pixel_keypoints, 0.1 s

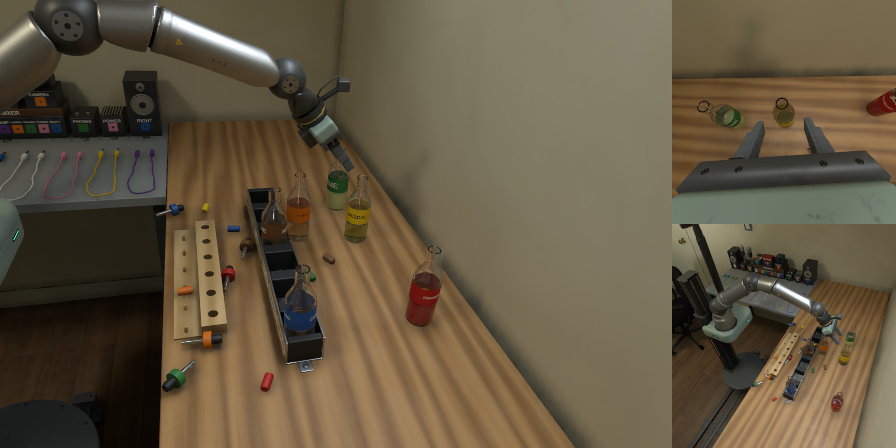R 15 -145 1042, 49 60 63, 35 53 -77, 56. Base. Camera 655, 9 -84 -53

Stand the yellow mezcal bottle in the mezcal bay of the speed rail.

R484351516505398515518419516 B500500500
